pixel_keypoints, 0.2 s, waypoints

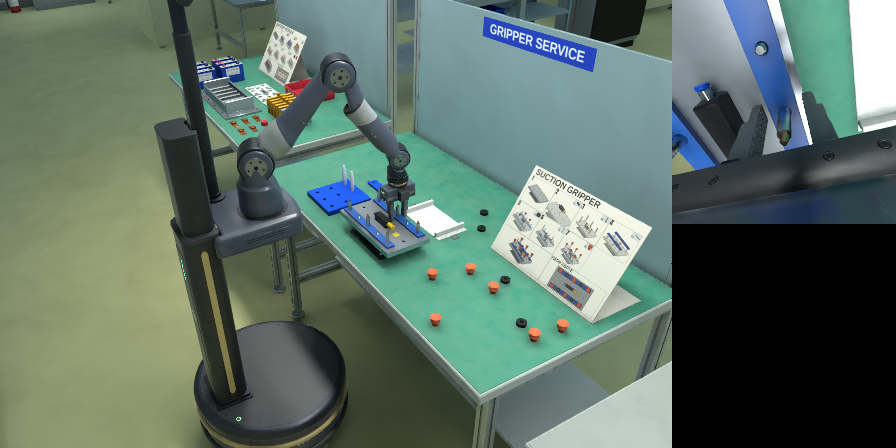R 208 -29 2001, 5 84 54, 88 -29 37, 40. Base. Camera 1140, -5 -84 -54

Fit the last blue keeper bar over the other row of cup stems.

R560427493552479492569470494 B500500500
